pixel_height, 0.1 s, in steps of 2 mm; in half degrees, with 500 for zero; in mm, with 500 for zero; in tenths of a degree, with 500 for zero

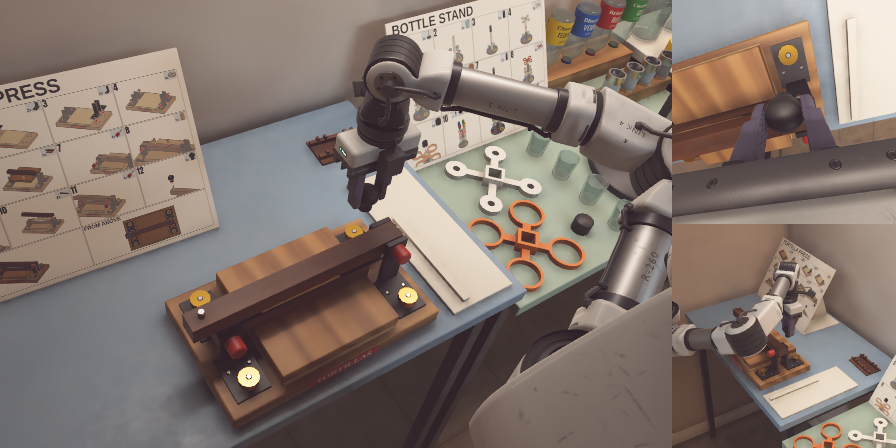R 128 692 681, 1 100 0, 86 -1 51, 34. Base. Camera 1666, 9 74 66, 99 -12 0

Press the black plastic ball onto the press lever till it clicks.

R330203491500500501490
